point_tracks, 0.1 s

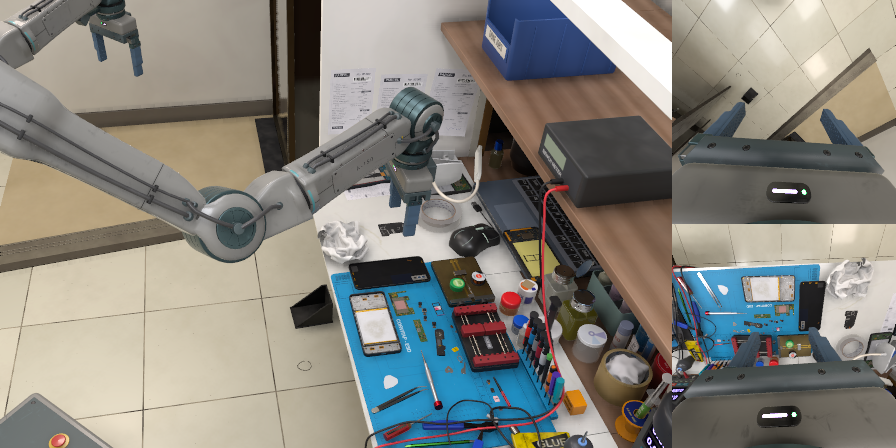R 118 -16 1266, -4 76 65, -24 -64 73, 70. L -510 -380 1679, -3 76 65, -83 -38 41, 110. Camera 1040, 3 -76 -65
0: (408.6, 158.8, 1.188)
1: (409.1, 230.3, 1.233)
2: (393.5, 198.3, 1.299)
10: (110.1, 13.5, 1.601)
11: (99.7, 54.0, 1.705)
12: (138.5, 70.1, 1.652)

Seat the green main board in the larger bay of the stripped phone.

0: (418.5, 155.1, 1.195)
1: (418.7, 226.6, 1.239)
2: (404.2, 195.1, 1.306)
10: (109.8, 13.4, 1.600)
11: (99.5, 54.0, 1.705)
12: (138.3, 70.0, 1.651)
